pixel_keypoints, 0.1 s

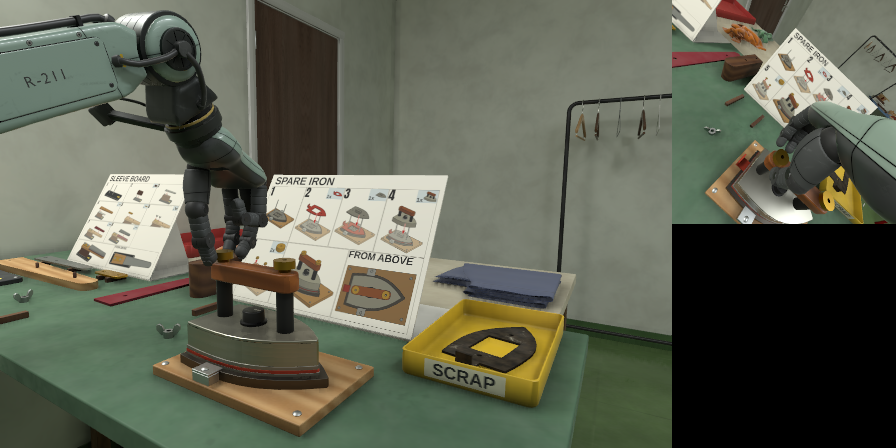R -156 34 587, 0 99 12, 39 -11 91, 36, tips 19 29 148, 31 84 150, 8 84 150, -13 49 79. Base. Camera 1108, 0 -99 -12

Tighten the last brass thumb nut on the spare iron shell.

R384404500374540504398530496t500503500i500495500m500495500r500500500
